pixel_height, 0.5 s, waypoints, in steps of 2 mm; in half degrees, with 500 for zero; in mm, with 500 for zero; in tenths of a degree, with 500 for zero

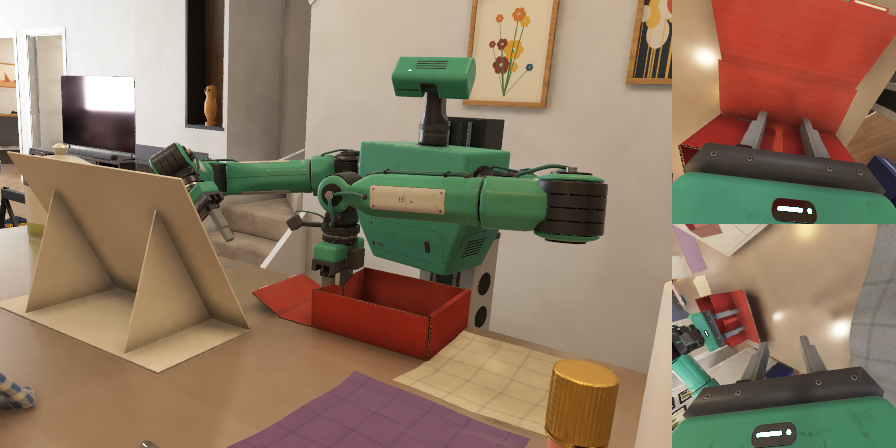R -225 284 1128, 58 73 -36, -62 69 39, 46. L 19 351 980, 0 100 0, 51 0 86, 49. Base. Camera 1286, 1 20 98, 100 -6 0

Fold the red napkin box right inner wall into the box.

R239245502501503500488 L335310461500500500500 B500500500
